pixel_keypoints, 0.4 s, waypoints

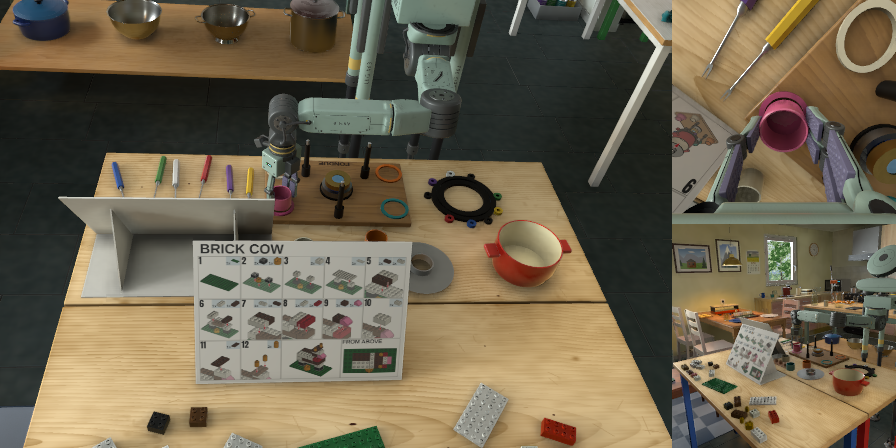R -141 -76 1573, -9 70 71, 66 -49 57, 54. Base. Camera 1139, 9 -70 -71

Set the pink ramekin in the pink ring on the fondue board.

R445403504434466506453449502 B500500500
